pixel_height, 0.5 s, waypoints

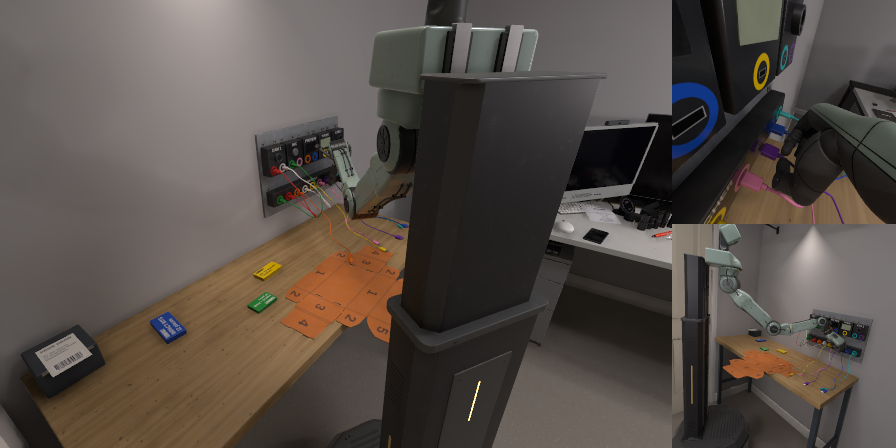R -11 518 1438, -34 91 25, 59 0 81, 0, tips 22 41 129, 25 66 131, 8 52 90, -14 49 80. Base. Camera 689, 0 45 89, 100 0 0

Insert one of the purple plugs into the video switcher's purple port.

R331182172t500509499i501492499m500500500r500500500 B500500500
